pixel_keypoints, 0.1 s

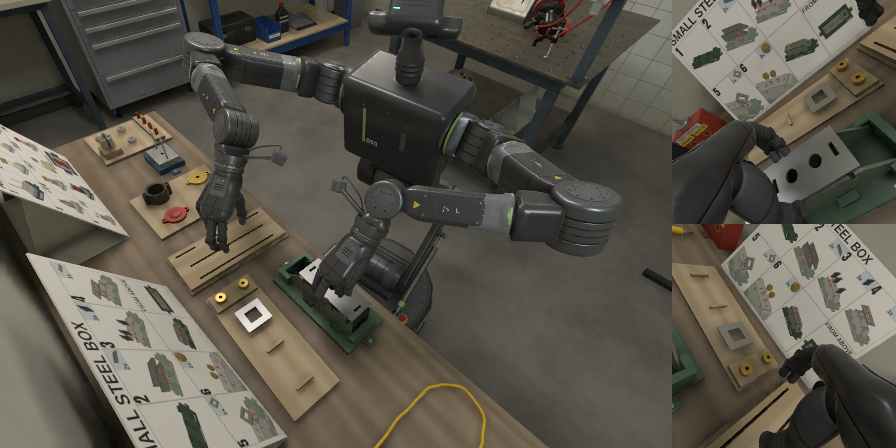R -225 20 816, -3 67 74, -35 69 -64, 67, tips 15 6 124, 24 88 125, 7 87 126, -10 40 66, -21 39 60. L -3 129 770, -5 66 75, 71 -51 49, 52, tips 15 -13 124, 23 -81 125, 7 -81 125, -10 -43 56, -22 -41 51. Base. Camera 1598, 4 -66 -75

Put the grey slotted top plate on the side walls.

R385452500405493498386532503t500500500i500500500m500500500l500500500 L502541504508582499488606509t502476496i499512499m499512498r500500500l501501501 B500500500
